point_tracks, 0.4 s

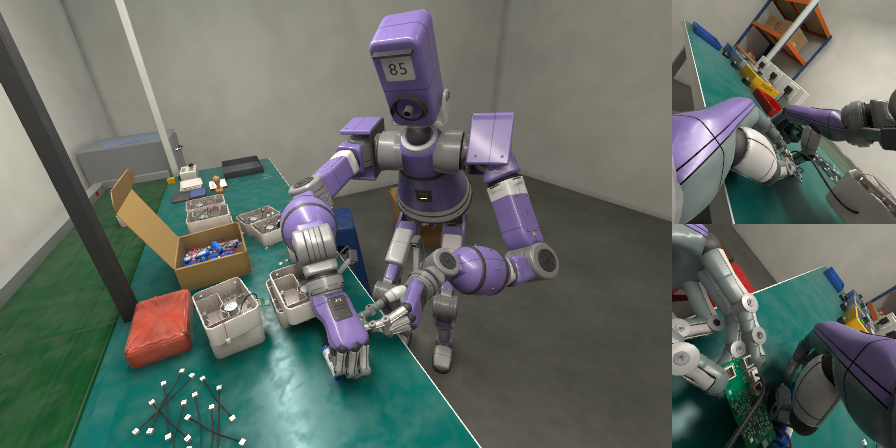R 18 252 557, -5 94 32, 51 30 -81, 4, tips 18 33 107, 18 60 108, 7 44 74, -10 40 66. L 56 177 613, -95 31 -4, -14 -30 94, 7, tips 16 -43 124, 15 -76 126, 5 -54 123, -10 -40 66. Camera 479, -9 -89 -45
0: (349.9, 309.1, 0.519)
1: (341.6, 364.2, 0.567)
2: (348.9, 373.3, 0.548)
3: (0.018, 0.033, 0.107)
4: (0.018, 0.060, 0.108)
5: (0.007, 0.044, 0.074)
6: (-0.010, 0.040, 0.066)
10: (423.6, 295.8, 0.618)
11: (362.8, 312.1, 0.626)
12: (366.0, 320.3, 0.600)
13: (0.016, -0.043, 0.124)
14: (0.015, -0.076, 0.126)
15: (0.005, -0.054, 0.123)
16: (-0.010, -0.040, 0.066)

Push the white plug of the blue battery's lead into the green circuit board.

0: (349.6, 309.5, 0.519)
1: (341.4, 364.5, 0.568)
2: (348.6, 373.6, 0.548)
3: (0.018, 0.034, 0.107)
5: (0.007, 0.044, 0.075)
10: (423.6, 295.9, 0.618)
11: (363.2, 313.2, 0.622)
12: (365.5, 319.2, 0.603)
13: (0.016, -0.049, 0.121)
14: (0.015, -0.071, 0.126)
15: (0.005, -0.053, 0.123)
